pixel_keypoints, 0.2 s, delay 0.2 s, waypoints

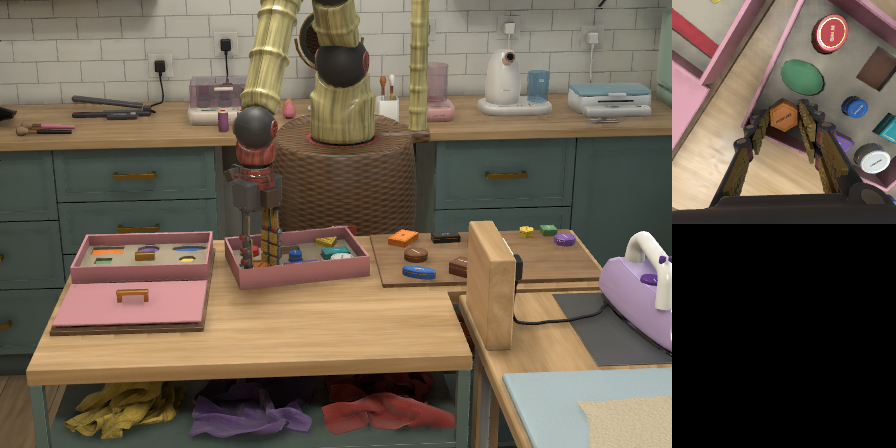R -153 75 2114, 1 94 35, 70 -25 66, 44. Camera 829, -1 -94 -34

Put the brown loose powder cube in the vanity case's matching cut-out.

R421460497411551498435538497
